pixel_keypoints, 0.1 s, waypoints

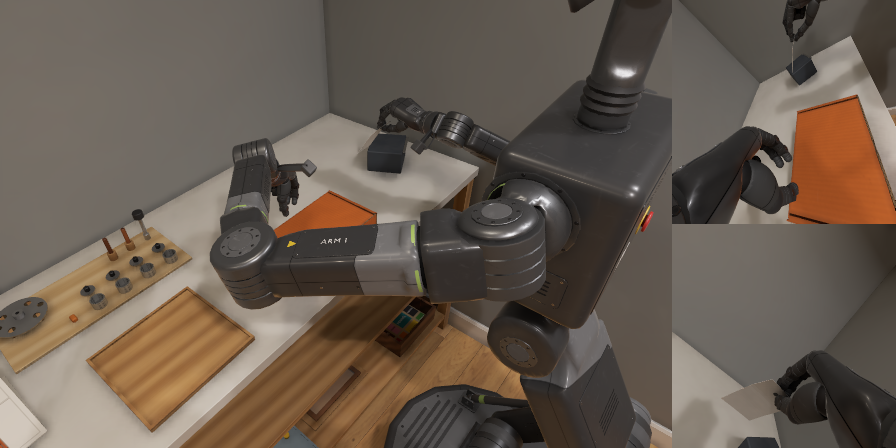R 132 -268 1238, -43 17 89, -57 -81 -12, 0, tips 15 42 124, 23 53 126, 7 53 124, -10 43 56, -22 42 51. L -114 -44 1077, 5 76 65, -18 65 -74, 29, tips 15 -25 124, 24 -69 126, 6 -69 125, -10 -40 66, -22 -39 60. Base. Camera 1639, -5 -76 -64

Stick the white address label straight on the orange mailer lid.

R561340467540369472536359472t502511496i499494498m499493496r500499500l500500500 L445406500449481497454460502t500500500i501500500m500500500r500500501l500501500 B500500500
